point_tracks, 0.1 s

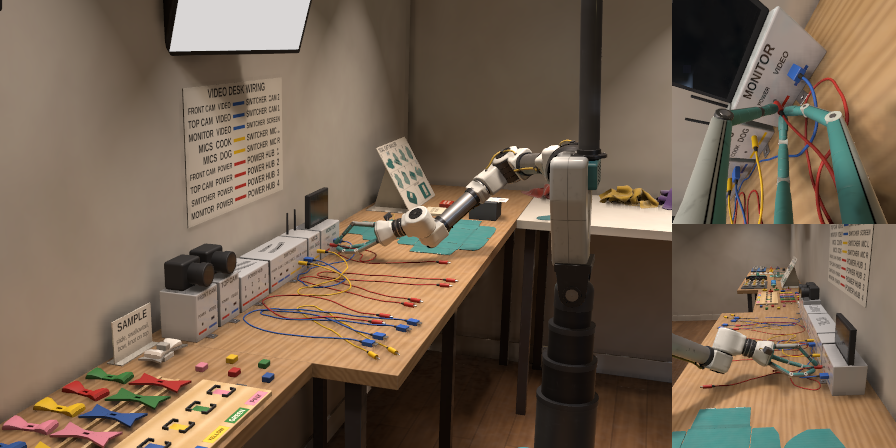R 12 75 2736, -87 29 39, 35 93 8, 7, tips 0 -17 201, 6 2 200, -6 2 199. Base. Camera 717, 0 -98 -22
0: (371.2, 235.6, 2.688)
1: (337.3, 242.0, 2.734)
2: (340.2, 249.7, 2.737)
3: (0.000, -0.017, 0.201)
4: (0.006, 0.002, 0.200)
5: (-0.006, 0.002, 0.199)
base: (0.000, 0.000, 0.000)

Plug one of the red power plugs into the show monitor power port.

0: (370.4, 235.2, 2.689)
1: (337.0, 242.7, 2.736)
2: (339.0, 248.3, 2.738)
3: (0.000, -0.013, 0.200)
4: (0.004, -0.001, 0.198)
5: (-0.005, 0.000, 0.198)
